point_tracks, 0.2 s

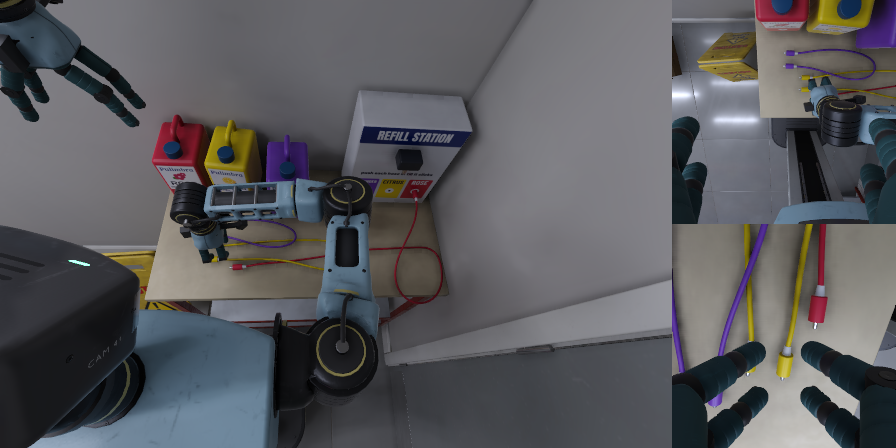R -307 60 785, -11 45 89, 20 88 -42, 23, tips 19 -20 131, 19 19 131, -19 20 131, -19 -20 131. L -365 -170 439, -11 45 89, 99 2 11, 112, tips 19 66 131, 19 -66 131, -19 -66 131, -19 66 131. Base. Camera 841, 11 -45 -89
0: (204.3, 226.1, 0.678)
1: (216.5, 238.7, 0.794)
2: (217.1, 254.0, 0.776)
3: (0.019, -0.020, 0.131)
4: (0.019, 0.019, 0.131)
5: (-0.019, 0.020, 0.131)
6: (-0.019, -0.020, 0.131)
10: (14.9, 19.0, 0.332)
11: (131.9, 108.6, 0.446)
12: (33.2, 102.6, 0.431)
13: (0.019, 0.066, 0.131)
14: (0.019, -0.066, 0.131)
15: (-0.019, -0.066, 0.131)
16: (-0.019, 0.066, 0.131)
base: (0.000, 0.000, 0.000)

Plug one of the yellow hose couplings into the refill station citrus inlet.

0: (207.0, 232.0, 0.703)
1: (218.5, 243.4, 0.819)
2: (219.2, 258.5, 0.801)
4: (0.019, 0.020, 0.131)
10: (14.9, 19.1, 0.332)
11: (131.9, 108.6, 0.446)
12: (33.2, 102.6, 0.431)
